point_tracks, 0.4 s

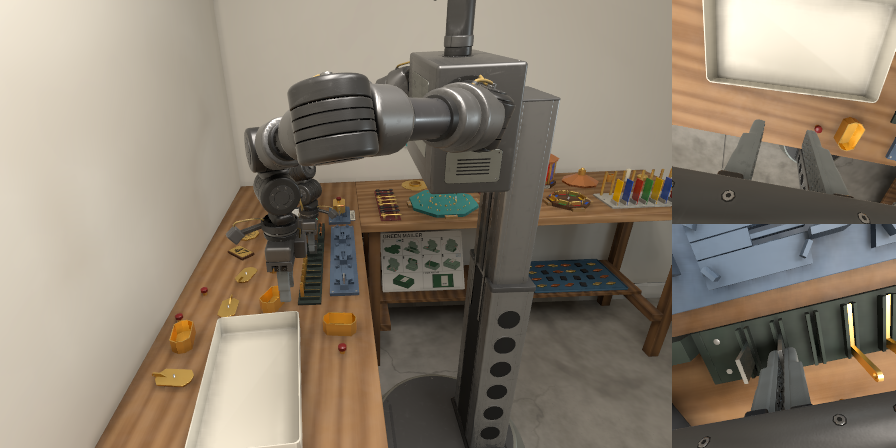R -85 81 1493, 4 90 43, 0 43 -90, 4. L -97 128 844, 4 90 44, 1 -44 90, 40. Base. Camera 762, -4 -90 -43
0: (308.5, 214.9, 1.441)
1: (311.0, 244.3, 1.504)
2: (310.6, 247.6, 1.482)
10: (280.3, 233.8, 0.792)
11: (287.6, 279.1, 0.871)
12: (284.2, 296.3, 0.817)
base: (0.000, 0.000, 0.000)

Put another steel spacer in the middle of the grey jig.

0: (308.4, 213.3, 1.439)
1: (310.9, 243.1, 1.500)
2: (310.6, 245.8, 1.482)
10: (280.4, 233.7, 0.792)
11: (287.7, 279.0, 0.871)
12: (284.3, 296.3, 0.817)
